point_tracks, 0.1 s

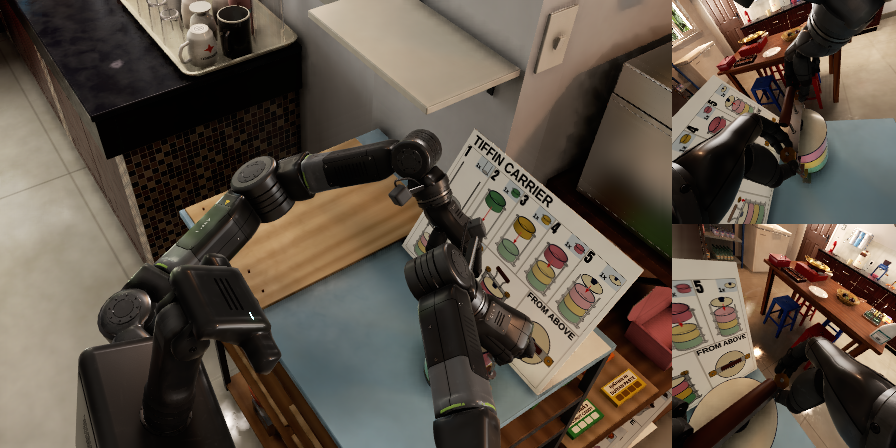R 263 185 1055, 13 47 87, 89 34 -31, 18, tips 13 29 124, 25 61 126, 6 63 126, -10 42 56, -22 42 51. L 188 93 1142, -14 84 52, -88 -35 33, 19, tips 19 -30 124, 24 -64 125, 5 -64 124, -10 -43 56, -22 -42 51. Base. Camera 1088, 1 -69 -73
0: (508.9, 312.6, 0.950)
1: (489.5, 335.0, 1.061)
2: (513.0, 344.6, 1.049)
3: (0.013, 0.029, 0.124)
4: (0.025, 0.061, 0.126)
5: (0.006, 0.063, 0.126)
6: (-0.010, 0.042, 0.056)
7: (-0.022, 0.042, 0.051)
10: (461.5, 218.3, 1.080)
11: (434.1, 273.3, 1.148)
12: (455.1, 281.9, 1.136)
13: (0.019, -0.030, 0.124)
14: (0.024, -0.064, 0.125)
15: (0.005, -0.064, 0.124)
16: (-0.010, -0.043, 0.056)
17: (-0.022, -0.042, 0.051)
base: (0.000, 0.000, 0.000)

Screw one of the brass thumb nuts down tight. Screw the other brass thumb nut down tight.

0: (508.6, 312.7, 0.951)
1: (488.9, 334.2, 1.062)
2: (513.2, 344.4, 1.049)
3: (0.012, 0.027, 0.124)
4: (0.025, 0.063, 0.126)
5: (0.006, 0.064, 0.126)
6: (-0.010, 0.041, 0.057)
7: (-0.021, 0.041, 0.051)
10: (461.7, 218.4, 1.079)
11: (433.2, 273.1, 1.148)
12: (455.2, 282.3, 1.134)
13: (0.020, -0.029, 0.124)
14: (0.023, -0.066, 0.125)
15: (0.005, -0.065, 0.124)
16: (-0.010, -0.042, 0.056)
17: (-0.021, -0.041, 0.051)
